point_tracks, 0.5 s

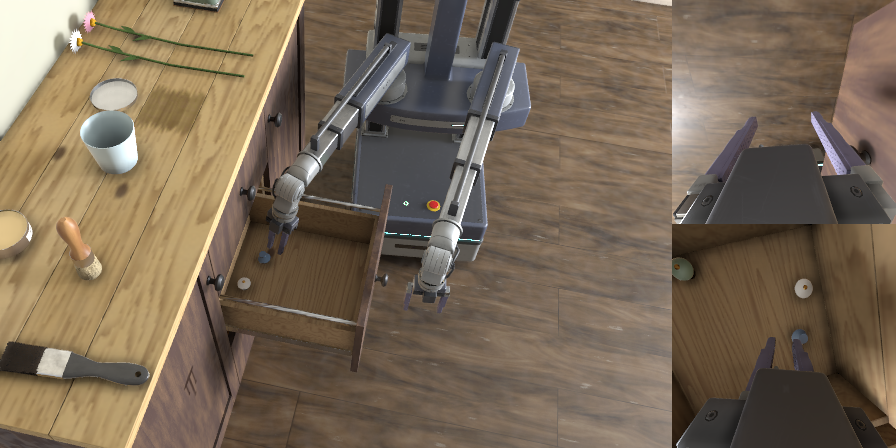R -172 66 1839, -22 67 71, -84 -50 21, 24. L 236 227 1750, -3 58 82, -100 -8 2, 80. Camera 1664, 3 -58 -82
0: (281.5, 217.8, 1.754)
1: (281.1, 250.0, 1.834)
2: (268.3, 242.2, 1.843)
10: (428.5, 284.2, 1.652)
11: (403.4, 304.6, 1.751)
12: (440.1, 307.7, 1.750)

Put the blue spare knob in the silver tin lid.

0: (277.2, 217.1, 1.754)
1: (276.8, 254.3, 1.825)
2: (260.9, 233.5, 1.858)
10: (428.5, 284.2, 1.653)
11: (403.4, 304.7, 1.751)
12: (440.1, 307.8, 1.750)
